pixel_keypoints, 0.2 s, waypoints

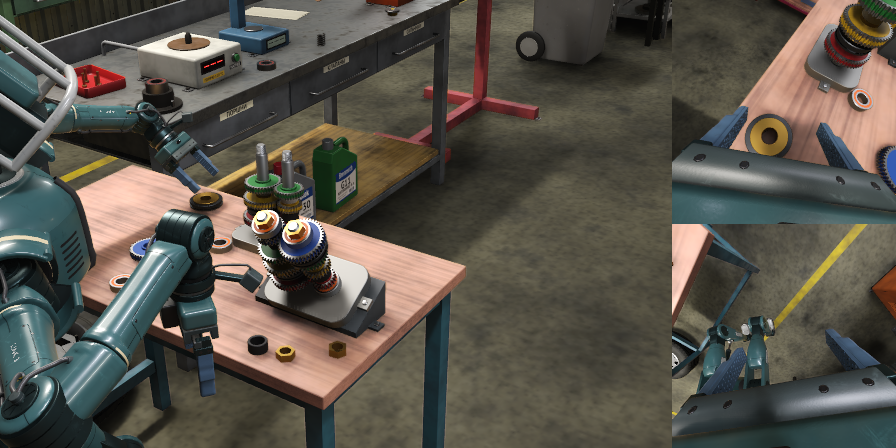R -196 199 1271, 2 89 46, 32 43 -84, 110. L -325 -111 2179, 70 71 12, -30 44 -85, 96. Base. Camera 985, -2 -89 -46

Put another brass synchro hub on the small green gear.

R355600500355668500372745500 L326384506354449509370420509 B500500500
